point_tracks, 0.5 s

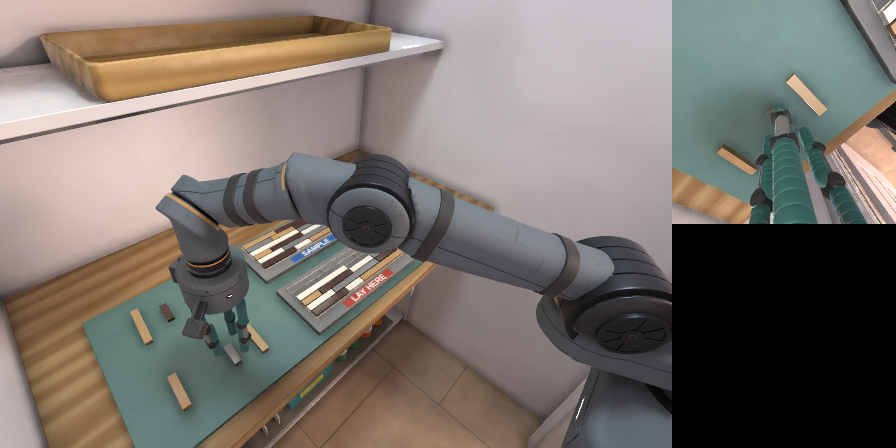R -194 216 621, -3 80 60, 75 -38 54, 38. Camera 612, 4 -79 -61
0: (218.6, 296.6, 0.549)
1: (215.5, 348.6, 0.606)
2: (244.3, 330.8, 0.637)

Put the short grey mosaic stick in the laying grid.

0: (222.4, 304.8, 0.564)
1: (219.1, 355.1, 0.620)
2: (246.7, 336.9, 0.652)
